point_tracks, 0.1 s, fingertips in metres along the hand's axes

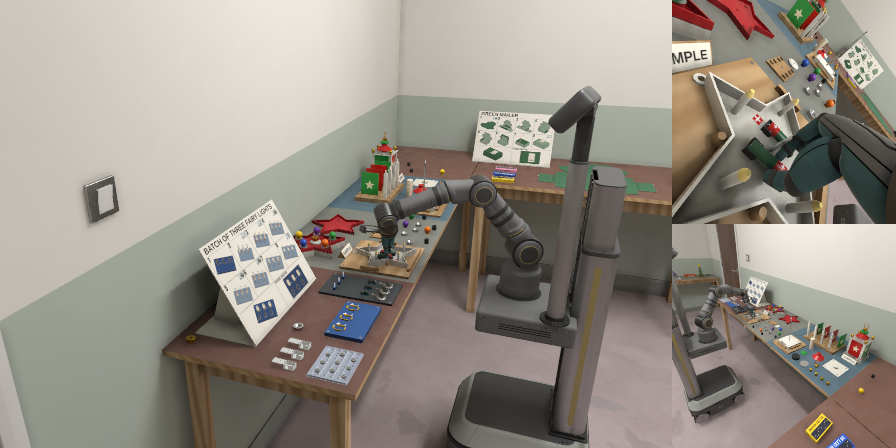R 183 107 1981, 1 93 37, 34 -35 87, 8, tips 13 25 104, 13 53 105, 5 38 52. Base. Camera 1640, -1 -93 -37
0: (387.9, 221.8, 1.937)
1: (385.9, 255.1, 1.969)
2: (388.0, 252.0, 1.994)
3 thumb: (0.013, 0.025, 0.104)
4 index: (0.013, 0.053, 0.105)
5 middle: (0.005, 0.038, 0.052)
base: (0.000, 0.000, 0.000)

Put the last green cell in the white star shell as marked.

0: (387.9, 220.9, 1.937)
1: (385.9, 254.3, 1.968)
2: (388.0, 251.1, 1.993)
3 thumb: (0.013, 0.026, 0.104)
4 index: (0.013, 0.054, 0.105)
5 middle: (0.005, 0.038, 0.053)
